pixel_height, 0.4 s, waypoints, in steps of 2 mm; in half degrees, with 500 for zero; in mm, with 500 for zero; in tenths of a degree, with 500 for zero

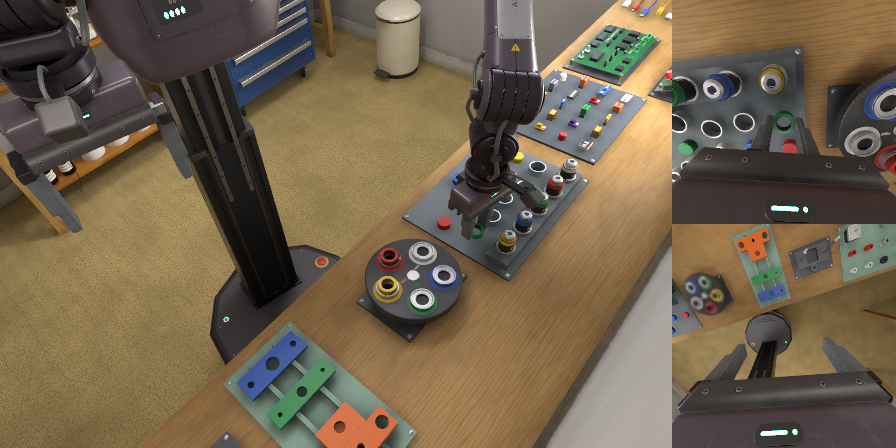R -249 323 337, 0 100 0, -83 0 -55, 110. L 190 685 550, 0 100 0, -82 0 -57, 30. Base. Camera 1581, -8 76 64, 99 10 0

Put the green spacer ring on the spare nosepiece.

R127190629 L459233473500500500470 B500500500
